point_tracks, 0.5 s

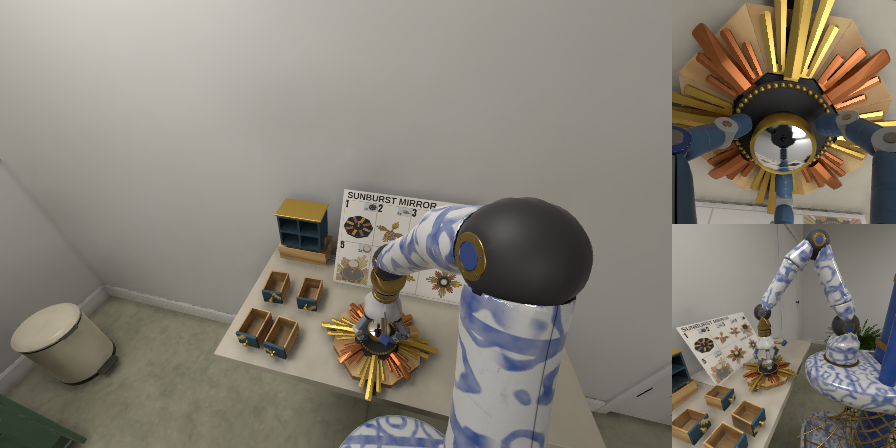R 110 273 711, 0 78 62, -80 -37 47, 64, tips 0 -40 143, 34 20 142, -35 20 142. Base. Camera 717, 0 -78 -63
0: (382.8, 300.6, 0.637)
1: (392.4, 338.3, 0.692)
2: (363.8, 320.4, 0.731)
3: (0.000, -0.040, 0.143)
4: (0.034, 0.020, 0.142)
5: (-0.035, 0.020, 0.142)
base: (0.000, 0.000, 0.000)

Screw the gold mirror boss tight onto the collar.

0: (382.7, 300.3, 0.637)
1: (389.9, 321.0, 0.729)
2: (364.4, 337.1, 0.694)
3: (0.000, -0.041, 0.143)
4: (0.035, 0.020, 0.142)
5: (-0.034, 0.020, 0.142)
